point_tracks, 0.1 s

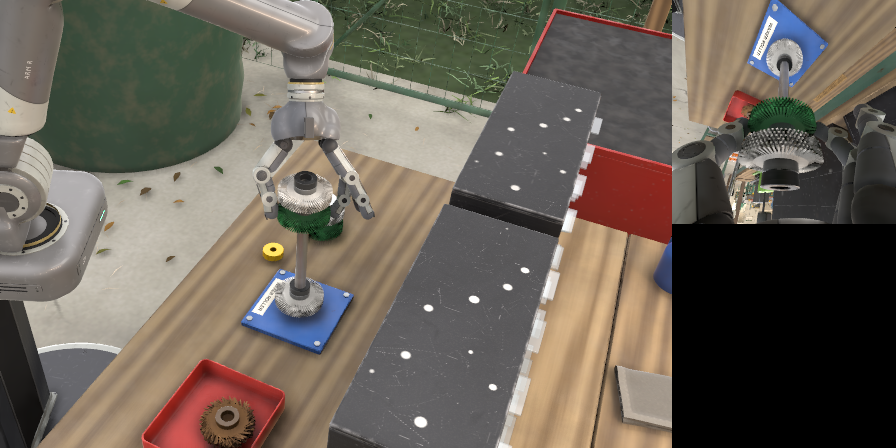R -51 -30 1223, -1 97 22, 99 -2 13, 82, tips 0 -57 176, 30 99 175, 0 49 178, -30 100 175. Camera 1012, 7 -77 -64
0: (304.8, 133.0, 1.196)
1: (273.9, 205.5, 1.216)
2: (335.0, 204.6, 1.230)
3: (0.000, -0.057, 0.176)
4: (0.030, 0.099, 0.175)
5: (0.000, 0.049, 0.178)
6: (-0.030, 0.100, 0.175)

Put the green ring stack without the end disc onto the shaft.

0: (303.6, 146.4, 1.213)
1: (277.7, 217.5, 1.234)
2: (329.3, 216.6, 1.246)
3: (0.000, -0.027, 0.171)
5: (0.000, 0.005, 0.166)
